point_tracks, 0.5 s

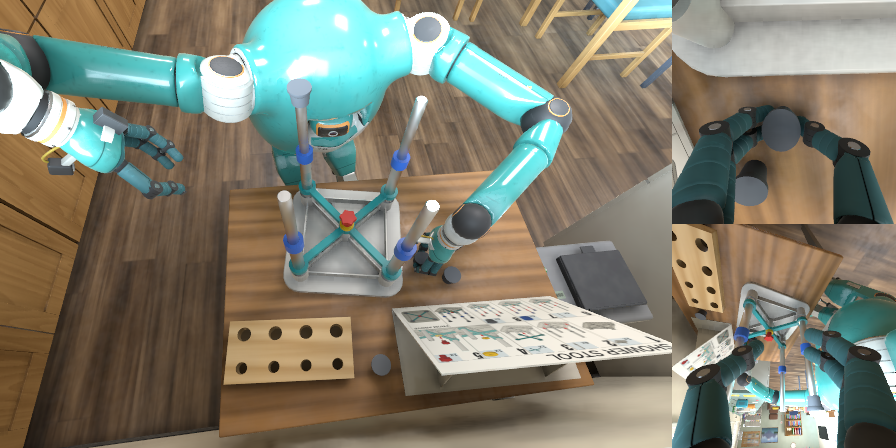R -266 -83 500, 41 24 88, -39 -83 41, 44, tips 0 -31 145, 12 30 147, -12 30 146. L 227 93 821, -18 42 89, 13 -89 44, 19, tips 0 18 144, 12 -18 146, -12 -19 146. Base. Camera 787, 4 -45 -89
0: (89.1, 135.9, 0.395)
1: (175.0, 187.2, 0.487)
2: (168.1, 157.3, 0.513)
3: (0.000, -0.031, 0.145)
4: (0.012, 0.030, 0.147)
5: (-0.012, 0.030, 0.146)
10: (442.1, 241.5, 0.714)
11: (420.1, 251.3, 0.830)
12: (420.1, 264.9, 0.812)
13: (0.000, 0.018, 0.144)
14: (0.012, -0.018, 0.146)
15: (-0.012, -0.019, 0.146)
base: (0.000, 0.000, 0.000)

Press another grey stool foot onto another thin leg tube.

0: (89.1, 135.9, 0.395)
1: (175.0, 187.3, 0.487)
2: (168.1, 157.2, 0.513)
10: (451.0, 231.7, 0.664)
11: (426.6, 246.3, 0.776)
12: (426.6, 255.2, 0.765)
13: (0.000, -0.004, 0.133)
14: (0.012, 0.001, 0.138)
15: (-0.012, 0.000, 0.139)
